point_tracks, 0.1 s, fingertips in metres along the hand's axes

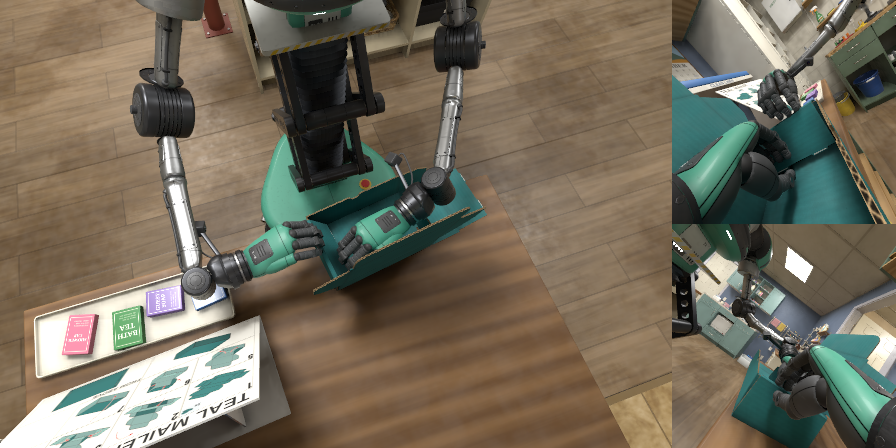R -52 25 763, 64 -5 76, 62 -55 -56, 7, tips 15 36 124, 21 58 125, 4 58 125, -13 59 122, -28 60 109. L 29 58 804, -44 58 68, 70 -26 67, 17, tips 15 -32 123, 21 -62 124, 4 -65 124, -13 -67 122, -27 -69 109. Base. Camera 1598, 1 -37 -93
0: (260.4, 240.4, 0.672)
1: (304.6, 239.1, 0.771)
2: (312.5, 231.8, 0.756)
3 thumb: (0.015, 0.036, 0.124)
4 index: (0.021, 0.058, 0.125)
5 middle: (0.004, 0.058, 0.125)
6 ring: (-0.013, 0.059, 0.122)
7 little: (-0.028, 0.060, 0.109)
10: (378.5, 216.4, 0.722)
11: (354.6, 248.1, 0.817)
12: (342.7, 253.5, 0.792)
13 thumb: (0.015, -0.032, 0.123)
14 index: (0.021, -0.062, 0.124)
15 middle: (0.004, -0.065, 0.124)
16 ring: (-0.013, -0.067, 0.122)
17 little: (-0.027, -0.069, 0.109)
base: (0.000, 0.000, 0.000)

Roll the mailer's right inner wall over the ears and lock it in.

0: (260.5, 240.5, 0.673)
1: (304.6, 239.4, 0.772)
2: (312.6, 232.0, 0.757)
3 thumb: (0.015, 0.035, 0.124)
4 index: (0.021, 0.057, 0.125)
7 little: (-0.028, 0.061, 0.109)
10: (377.3, 216.9, 0.723)
11: (350.8, 250.0, 0.811)
12: (344.3, 252.9, 0.797)
13 thumb: (0.018, -0.054, 0.115)
14 index: (0.020, -0.051, 0.121)
15 middle: (0.004, -0.058, 0.123)
16 ring: (-0.013, -0.064, 0.122)
17 little: (-0.027, -0.067, 0.109)
